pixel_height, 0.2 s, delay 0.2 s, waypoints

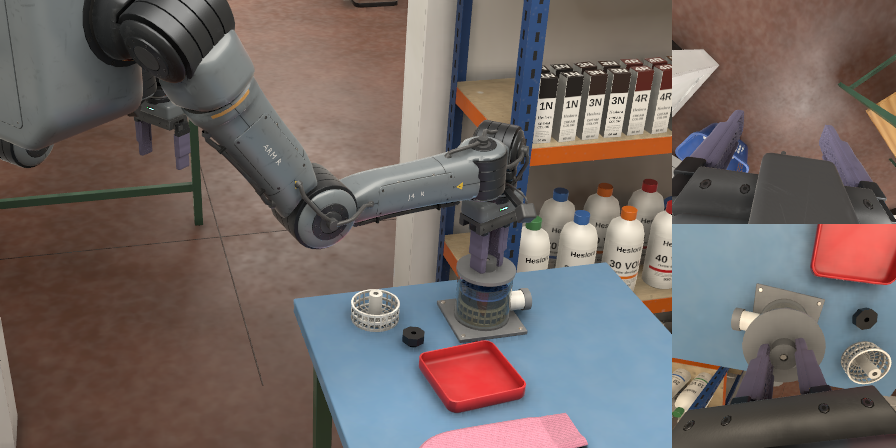R 264 858 1431, 1 100 0, -80 0 -60, 29. L -328 866 1832, 0 100 0, 79 0 -61, 94. Base. Camera 975, 1 49 87, 100 -2 0

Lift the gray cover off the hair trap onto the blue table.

R488242151500500500471 L163154110 B500500500
